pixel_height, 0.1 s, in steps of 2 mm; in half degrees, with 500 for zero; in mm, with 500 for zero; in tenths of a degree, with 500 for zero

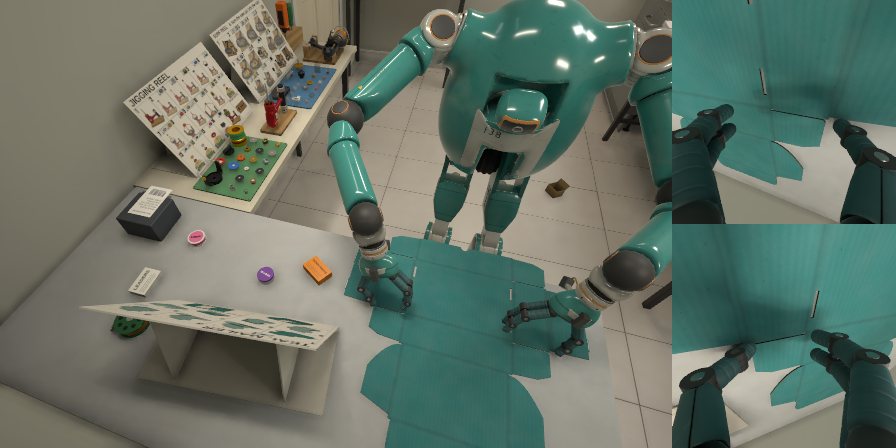R 97 768 393, 24 91 -34, 92 -32 -21, 61, tips 0 -40 146, 12 38 146, -12 38 146. L 406 761 298, -39 91 -14, 87 31 -37, 110, tips 0 65 145, 12 -63 147, -12 -63 147. Base. Camera 1580, -3 77 64, 100 4 0

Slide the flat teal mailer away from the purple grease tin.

R397291405500501500501t500500500i500501500m500501500 L541325409500501500501t500500500i500500500m500500500
